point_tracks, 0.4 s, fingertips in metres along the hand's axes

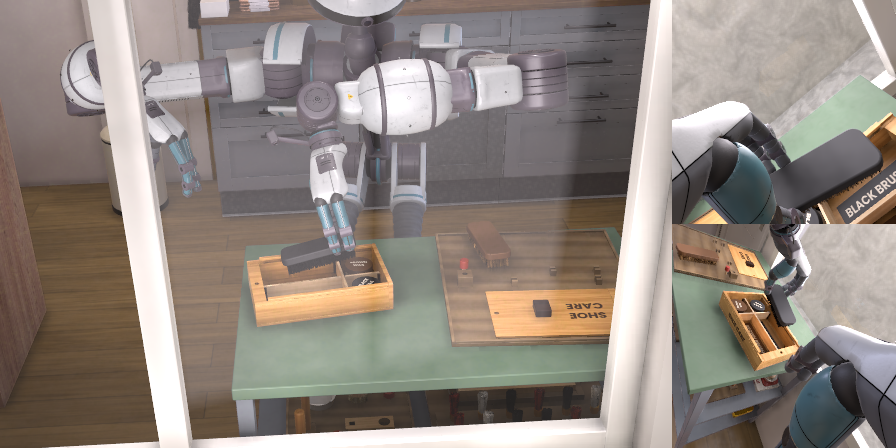R -337 -99 1909, 4 88 47, 72 30 -63, 119, tips 21 -14 152, 30 130 154, 6 130 155. L 4 24 1771, 23 88 41, -9 -40 91, 51, tips 21 -22 153, 30 -93 155, 5 -94 154. Camera 1002, -4 -88 -47
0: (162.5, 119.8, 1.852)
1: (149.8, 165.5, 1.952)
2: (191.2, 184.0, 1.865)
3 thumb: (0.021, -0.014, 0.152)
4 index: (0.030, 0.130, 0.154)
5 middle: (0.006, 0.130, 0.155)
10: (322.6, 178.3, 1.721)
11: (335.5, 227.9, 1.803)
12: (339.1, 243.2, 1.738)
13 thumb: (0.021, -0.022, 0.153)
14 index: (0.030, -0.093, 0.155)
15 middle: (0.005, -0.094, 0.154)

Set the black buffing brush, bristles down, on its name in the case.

0: (162.6, 119.5, 1.851)
1: (150.0, 165.4, 1.952)
2: (191.3, 183.6, 1.865)
10: (306.1, 190.0, 1.724)
11: (319.7, 240.9, 1.798)
12: (324.3, 252.6, 1.747)
13 thumb: (0.023, -0.048, 0.148)
14 index: (0.030, -0.076, 0.151)
15 middle: (0.006, -0.085, 0.152)
